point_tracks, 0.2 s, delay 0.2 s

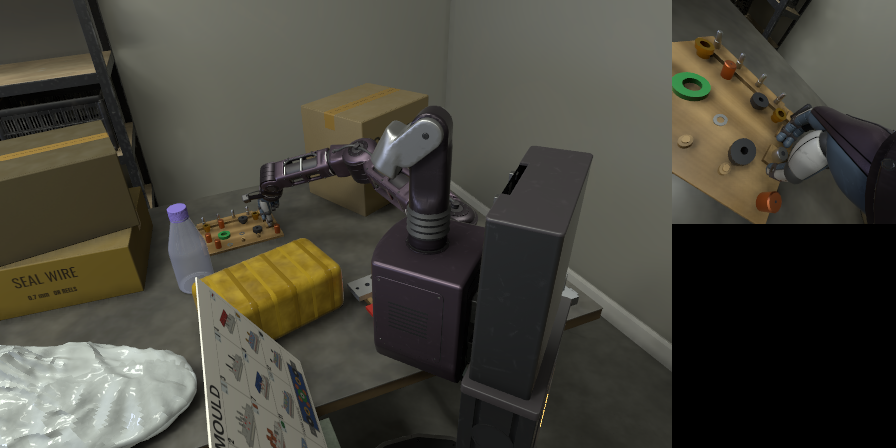R -203 -14 1419, 7 85 52, -38 -46 80, 31, tips 13 18 105, 20 61 105, 6 61 105, -8 34 56, -18 33 50. Base. Camera 741, -7 -85 -52
0: (260.6, 182.2, 1.357)
1: (269.2, 222.2, 1.399)
2: (264.7, 214.5, 1.439)
3: (0.013, 0.018, 0.105)
4: (0.020, 0.061, 0.105)
5: (0.006, 0.061, 0.105)
6: (-0.008, 0.034, 0.056)
7: (-0.018, 0.033, 0.050)
base: (0.000, 0.000, 0.000)

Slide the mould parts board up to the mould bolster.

0: (261.6, 185.9, 1.363)
1: (269.6, 225.7, 1.405)
2: (265.1, 218.0, 1.445)
3: (0.013, 0.017, 0.105)
7: (-0.018, 0.033, 0.051)
